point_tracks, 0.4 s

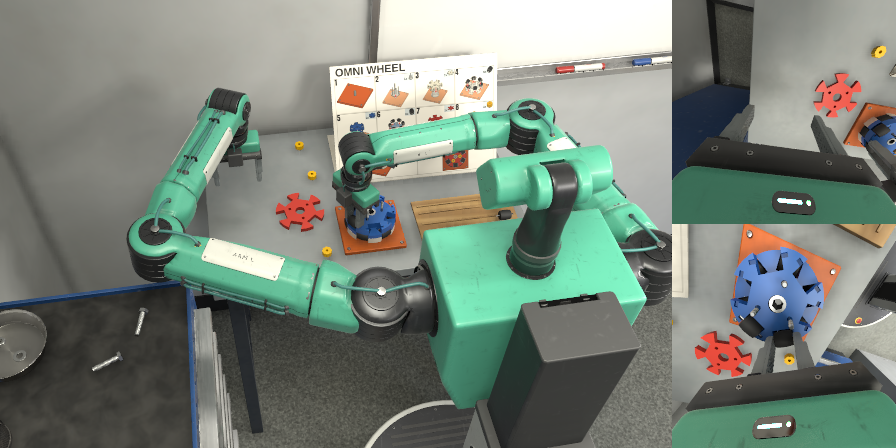R 43 -15 1699, -1 65 76, 64 59 -49, 27. L -225 -107 1671, -1 65 76, 99 -12 12, 85. Base. Camera 1362, 1 -65 -76
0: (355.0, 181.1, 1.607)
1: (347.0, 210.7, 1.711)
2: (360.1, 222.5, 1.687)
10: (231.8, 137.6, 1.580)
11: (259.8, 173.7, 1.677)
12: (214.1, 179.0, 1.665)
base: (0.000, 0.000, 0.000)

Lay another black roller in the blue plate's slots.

0: (355.0, 181.3, 1.608)
1: (345.0, 209.0, 1.715)
2: (362.2, 224.7, 1.685)
10: (231.8, 137.6, 1.580)
11: (259.7, 173.7, 1.677)
12: (214.1, 179.0, 1.665)
